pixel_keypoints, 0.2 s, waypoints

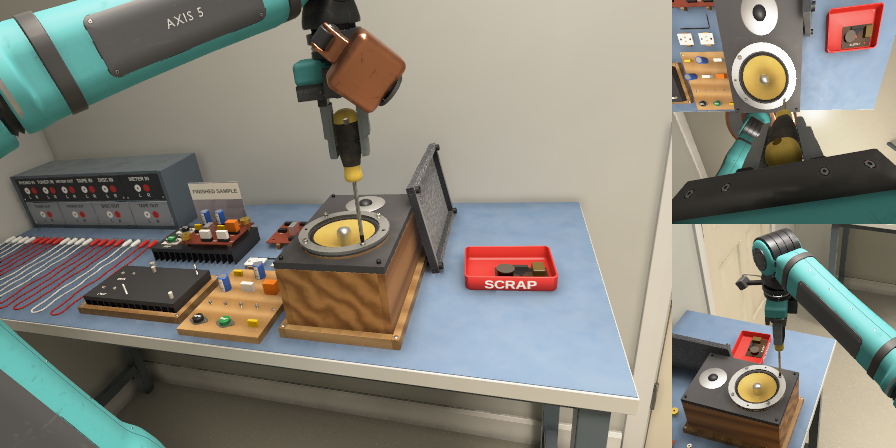R 19 -106 629, 14 90 42, 98 -8 -17, 33. Camera 476, -15 -90 -42

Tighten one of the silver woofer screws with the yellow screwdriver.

R499244496497384484526376507
